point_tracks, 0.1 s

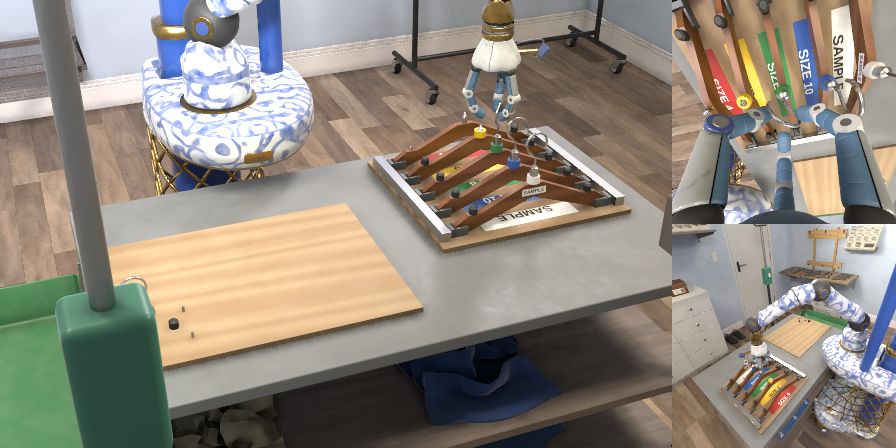R 306 -221 1829, 3 86 51, -41 47 -78, 31, tips 0 -23 146, 21 12 146, -20 12 147. Base. Camera 921, -2 -86 -51
0: (495.7, 50.3, 1.769)
1: (496.0, 104.4, 1.849)
2: (488.5, 114.3, 1.809)
3: (0.000, -0.023, 0.146)
4: (0.021, 0.012, 0.146)
5: (-0.020, 0.012, 0.147)
base: (0.000, 0.000, 0.000)

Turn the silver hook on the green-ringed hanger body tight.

0: (495.5, 50.0, 1.771)
1: (497.6, 104.4, 1.850)
2: (486.2, 113.5, 1.814)
3: (0.000, -0.024, 0.146)
5: (-0.021, 0.012, 0.147)
